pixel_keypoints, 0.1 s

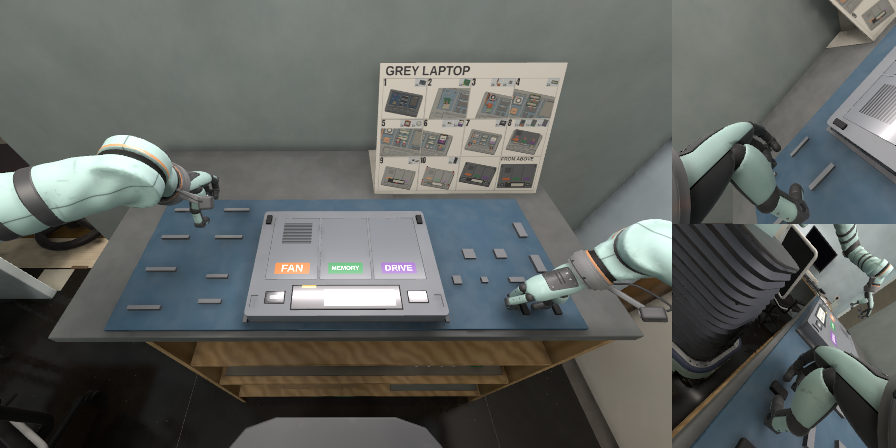R 353 160 538, 0 64 77, -100 0 0, 12, tips 14 22 90, 14 57 91, 5 37 63. L -241 -26 554, 0 64 77, -3 77 -64, 31, tips 13 -9 92, 13 -70 92, 5 -36 62. Base. Head 0 43. Camera 525, 0 -64 -77

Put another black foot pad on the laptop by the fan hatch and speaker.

R722578500691624500677624500t501502500i500498500m500500501 L352404500371495496380462503t500500500i500500500m500500500 B500500500
